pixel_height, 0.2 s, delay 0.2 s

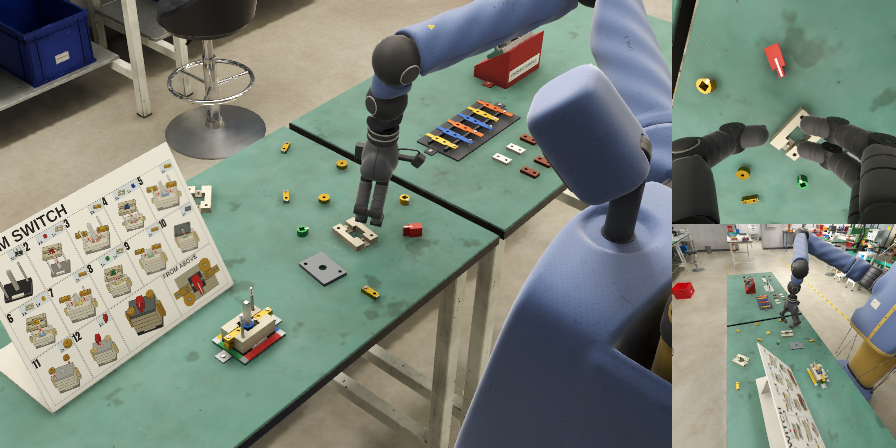R 76 1177 1547, -6 100 5, -27 3 -96, 32, tips 0 -28 159, 15 26 160, -15 26 160. Base. Camera 1236, 0 62 79, 100 0 0

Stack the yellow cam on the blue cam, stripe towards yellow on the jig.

R393191059496600500501t500500500i500500500m500500500 B500500500
